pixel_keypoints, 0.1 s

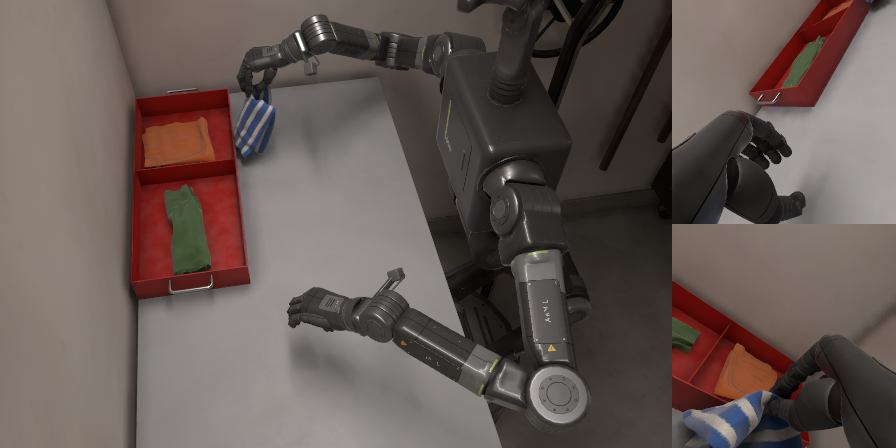R -209 -324 1579, -39 60 70, -92 -16 -37, 0, tips 14 37 125, 21 50 126, 9 52 126, -12 47 122, -28 49 109. L -41 191 1299, -23 50 83, 84 54 -9, 40, tips 15 -19 124, 21 -74 125, 4 -74 126, -12 -75 122, -28 -77 109. Base. Camera 1234, 0 -62 -79

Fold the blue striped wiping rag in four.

R419246509409304508401301509t507545474i497475488m496487493r500500500l500500500 L492603500492653500466627500t500500500m500500500r500500500l500500500 B500500500
